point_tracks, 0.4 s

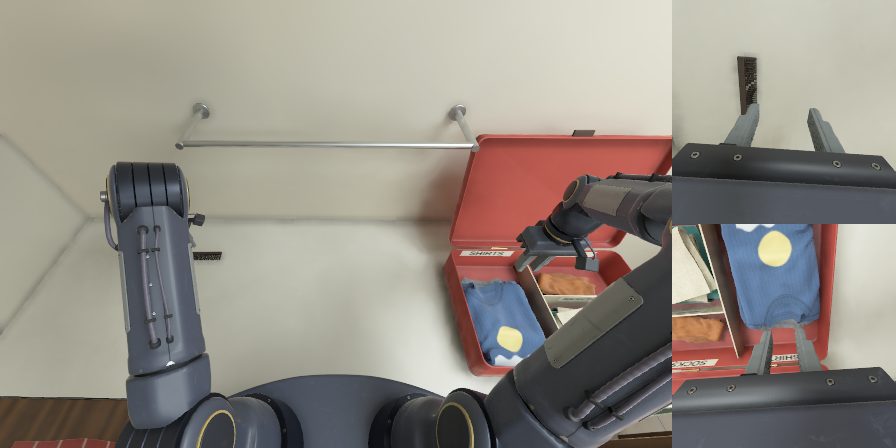R 452 97 659, 0 64 77, -100 0 1, 26. L -445 87 840, 0 64 77, 1 77 -64, 57. Base. Head 0 50. Camera 821, 0 -64 -77
0: (558.0, 233.2, 0.567)
1: (536.8, 264.4, 0.659)
2: (517.1, 264.3, 0.659)
10: (168.5, 226.8, 0.748)
11: (182.2, 263.1, 0.815)
12: (190.8, 241.8, 0.865)
base: (0.000, 0.000, 0.000)
head: (0.000, 0.874)

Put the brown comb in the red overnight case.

10: (174.0, 226.4, 0.799)
11: (186.7, 260.1, 0.868)
12: (194.2, 240.8, 0.915)
head: (-0.003, 0.872)
